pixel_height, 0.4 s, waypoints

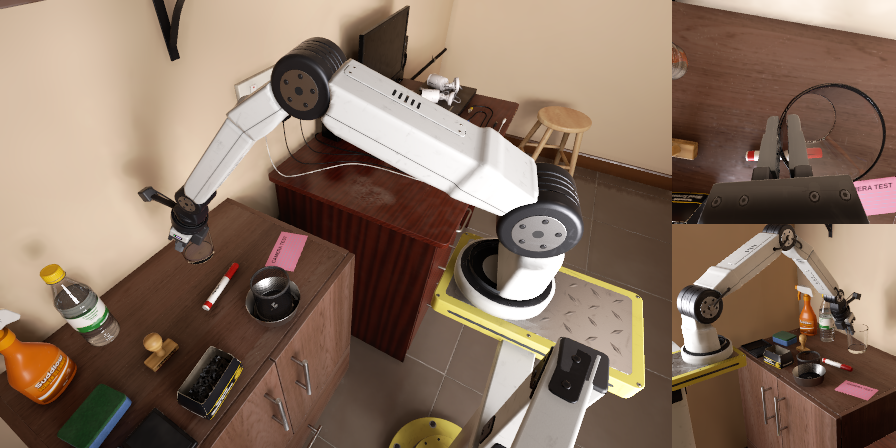R -343 579 543, -45 88 17, 26 -5 96, 7. Camera 701, 0 69 72, 100 0 0

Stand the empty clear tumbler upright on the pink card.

R254228121500522500493
